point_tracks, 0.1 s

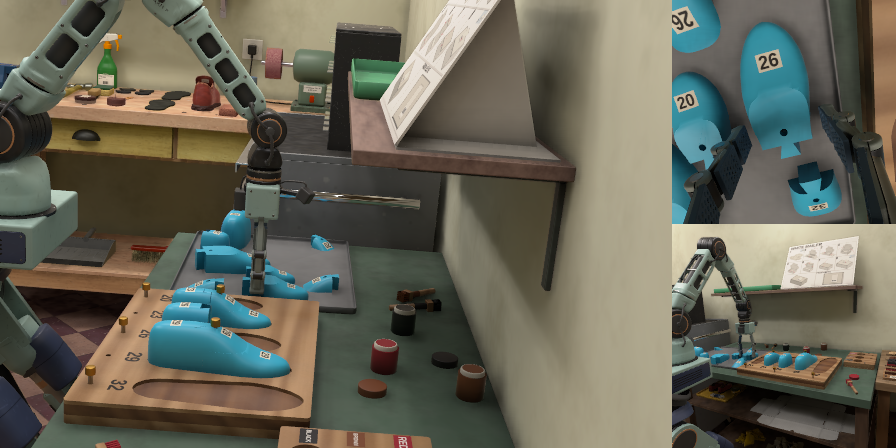R -147 97 1631, -8 96 26, 7 27 -96, 73. Base. Camera 573, 8 -96 -26
0: (260.5, 213.1, 1.599)
1: (256.9, 266.9, 1.676)
2: (256.3, 283.1, 1.586)
base: (0.000, 0.000, 0.000)

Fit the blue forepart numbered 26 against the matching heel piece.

0: (259.7, 216.8, 1.601)
1: (256.6, 273.7, 1.658)
2: (256.2, 283.1, 1.607)
